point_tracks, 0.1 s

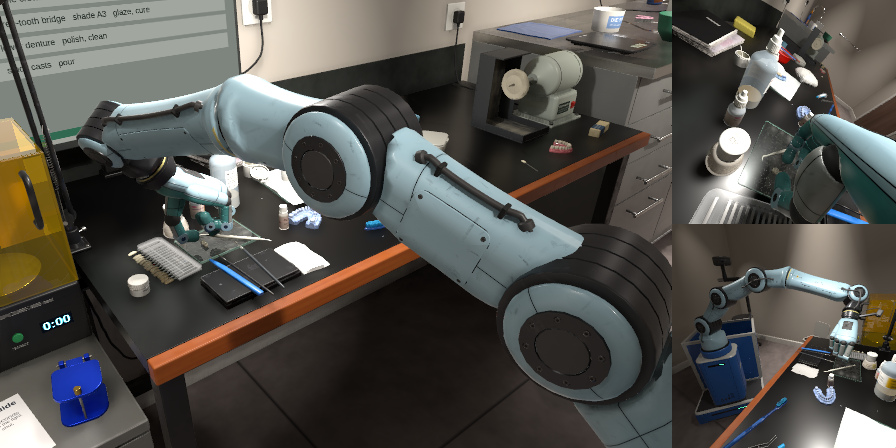R -234 28 990, 0 87 50, 81 -29 51, 6, tips 20 39 128, 22 73 130, 8 52 88, -11 48 78, -25 47 71. Camera 542, 1 -86 -50
0: (195.6, 177.3, 0.930)
1: (197.0, 240.7, 0.983)
2: (210.3, 236.3, 0.996)
3: (0.020, 0.039, 0.128)
4: (0.022, 0.073, 0.130)
5: (0.008, 0.052, 0.088)
6: (-0.011, 0.048, 0.078)
7: (-0.025, 0.047, 0.071)

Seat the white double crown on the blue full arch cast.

0: (196.6, 182.9, 0.935)
1: (198.0, 245.4, 0.989)
2: (211.1, 241.1, 1.002)
3: (0.020, 0.040, 0.128)
4: (0.022, 0.073, 0.129)
6: (-0.011, 0.048, 0.079)
